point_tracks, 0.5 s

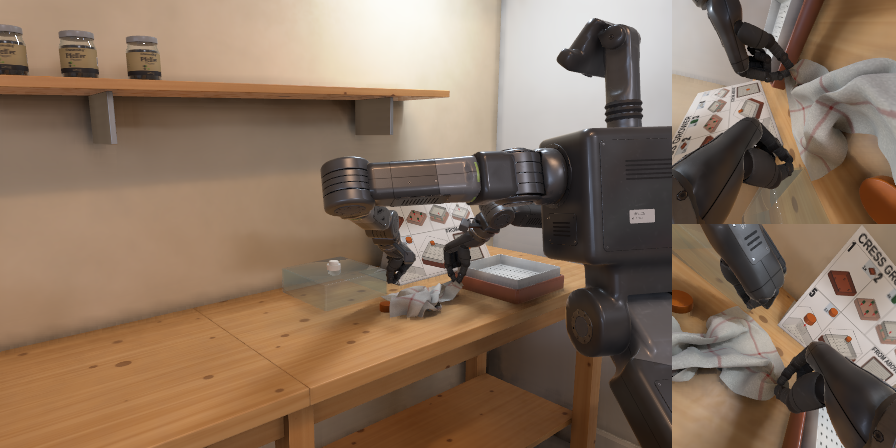R 324 146 1406, 2 98 19, -62 -14 77, 0, tips 16 40 123, 17 54 124, 6 45 63, -10 43 56, -22 42 51. L 154 149 1415, -26 78 56, -83 13 -55, 0, tips 14 -39 124, 19 -49 125, 6 -43 72, -10 -40 64, -22 -40 58. Base. Camera 1156, -2 -98 -18
0: (457.0, 233.5, 1.384)
1: (458.9, 278.1, 1.399)
2: (452.9, 276.4, 1.414)
3: (0.016, 0.040, 0.123)
4: (0.017, 0.054, 0.124)
5: (0.006, 0.045, 0.063)
6: (-0.010, 0.043, 0.056)
7: (-0.022, 0.042, 0.051)
10: (406.8, 244.2, 1.347)
11: (389.2, 278.7, 1.409)
12: (394.9, 277.4, 1.420)
13: (0.014, -0.039, 0.124)
14: (0.019, -0.049, 0.125)
15: (0.006, -0.043, 0.072)
16: (-0.010, -0.040, 0.064)
17: (-0.022, -0.040, 0.058)
base: (0.000, 0.000, 0.000)

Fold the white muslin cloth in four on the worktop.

0: (457.1, 233.5, 1.384)
1: (458.9, 278.0, 1.399)
2: (452.9, 276.4, 1.414)
3: (0.016, 0.047, 0.121)
4: (0.018, 0.048, 0.122)
5: (0.006, 0.044, 0.063)
6: (-0.011, 0.044, 0.056)
7: (-0.021, 0.042, 0.051)
10: (404.7, 243.0, 1.356)
11: (387.1, 281.1, 1.406)
12: (400.7, 278.5, 1.427)
13: (0.014, -0.019, 0.124)
14: (0.015, -0.075, 0.126)
15: (0.006, -0.043, 0.074)
16: (-0.010, -0.040, 0.066)
17: (-0.022, -0.040, 0.059)
